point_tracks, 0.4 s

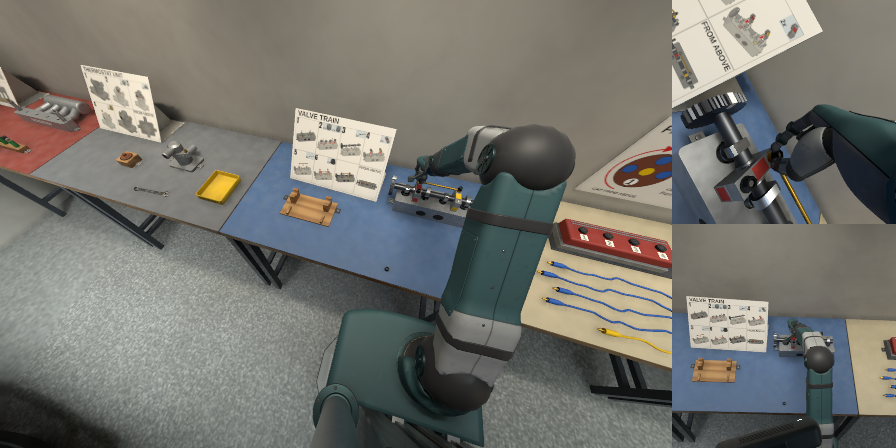R 332 -177 875, 19 46 87, -1 -88 47, 0, tips 12 34 123, 25 55 125, 7 43 68. Base. Camera 780, 0 -54 -84
0: (424.8, 155.6, 0.771)
1: (420.5, 179.7, 0.871)
2: (419.5, 175.7, 0.880)
3: (0.012, 0.034, 0.123)
4: (0.025, 0.055, 0.125)
5: (0.007, 0.043, 0.068)
base: (0.000, 0.000, 0.000)

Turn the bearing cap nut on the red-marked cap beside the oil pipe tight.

0: (425.0, 155.5, 0.773)
1: (421.1, 180.9, 0.869)
2: (419.5, 174.3, 0.884)
3: (0.014, 0.028, 0.124)
4: (0.017, 0.069, 0.126)
5: (0.007, 0.043, 0.073)
base: (0.000, 0.000, -0.001)
